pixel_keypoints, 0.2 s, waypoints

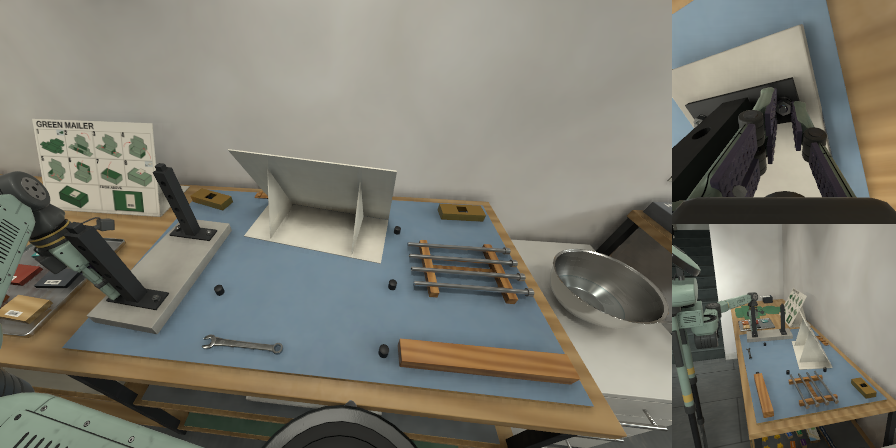R -505 141 582, 18 76 62, -87 -17 46, 13. Base. Camera 557, 0 -75 -66

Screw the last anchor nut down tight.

R236536500281598492278585508 B500500500
